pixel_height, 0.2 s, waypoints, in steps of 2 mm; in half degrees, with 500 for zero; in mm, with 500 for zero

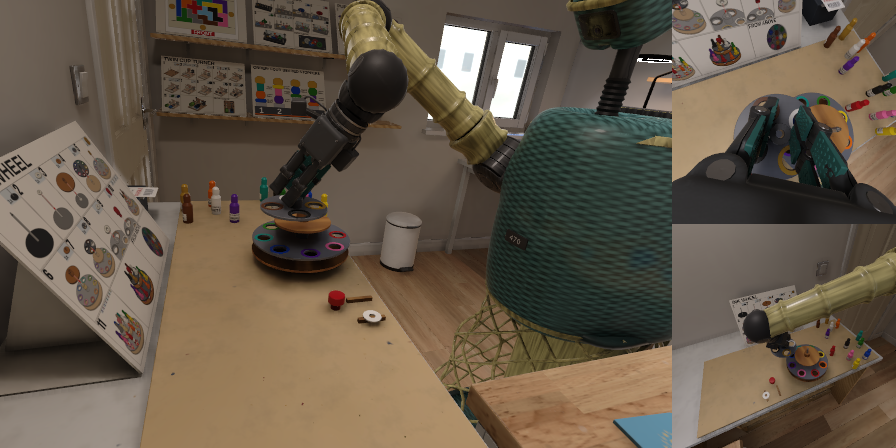R -60 198 641, -53 81 24, 41 -1 91, 26. Camera 1282, 4 38 93, 100 -9 0

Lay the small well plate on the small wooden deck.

R297170550499501499491
